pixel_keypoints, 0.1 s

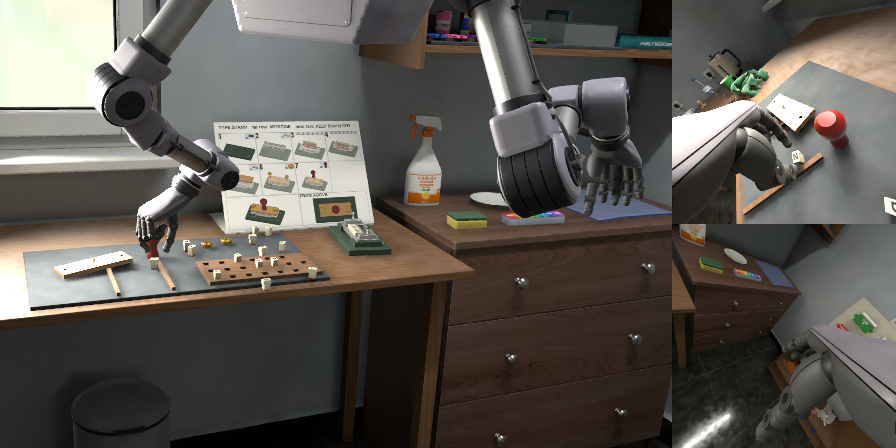R 480 -38 1395, -6 96 29, 60 -20 78, 96, tips 15 -12 123, 26 105 124, 5 106 125, -16 106 122, -40 102 103. L -390 50 1664, -6 96 29, 94 -5 33, 13, tips 15 -27 124, 22 -66 125, 5 -44 74, -11 -40 66, -27 -38 59. Base. Camera 1413, 6 -96 -29

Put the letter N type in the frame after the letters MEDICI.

R771371500t500500500 L321454500331533501312534500t500500500i500500500m500500500r500500500l500500500 B500500500
